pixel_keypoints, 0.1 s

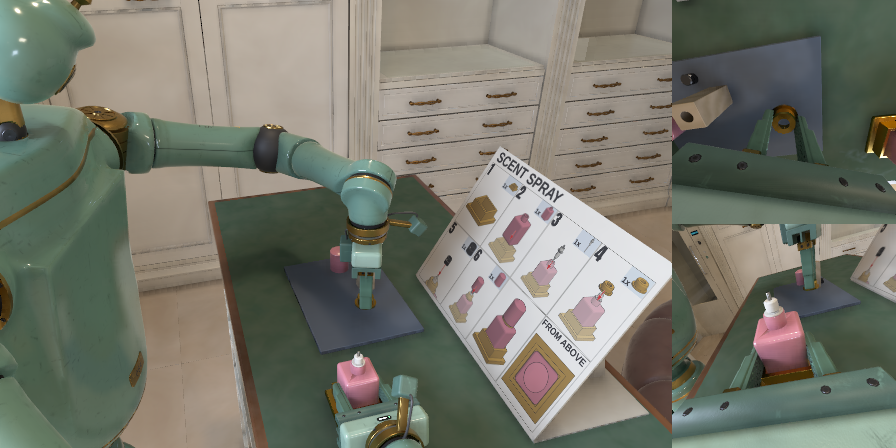R 33 238 801, -27 -27 92, 96 -14 24, 50. L 52 125 969, 1 87 49, -7 49 -87, 29. Base. Camera 639, -1 -87 -49

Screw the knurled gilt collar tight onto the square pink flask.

R551822500503750501541737498 L531504461530601476528590451 B500500500
